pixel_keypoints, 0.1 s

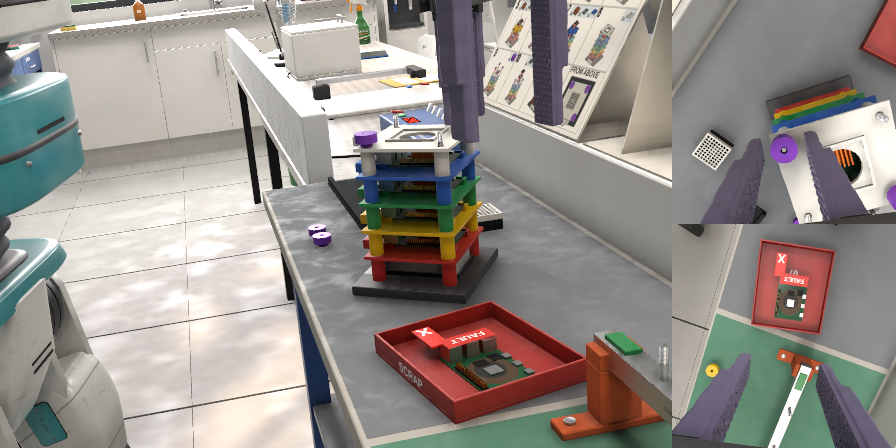R 131 -82 637, 11 95 31, 92 -21 33, 64. L 150 -133 970, 11 95 30, -55 31 -78, 40. Base. Camera 379, -11 -95 -30

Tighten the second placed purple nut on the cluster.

L620171500616336502636321498 B500500500
